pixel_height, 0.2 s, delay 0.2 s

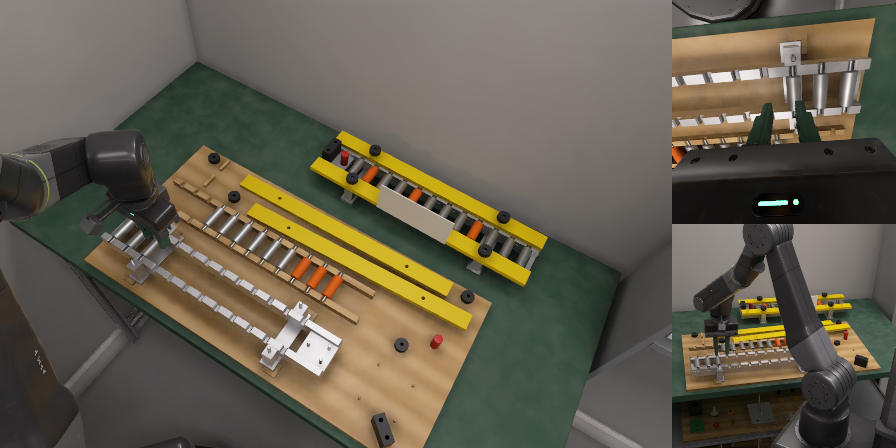R -278 809 484, 0 100 0, -85 0 52, 26. Base. Camera 905, 5 84 54, 100 -6 0

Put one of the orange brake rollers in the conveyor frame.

R203239100500500500500 B500500500
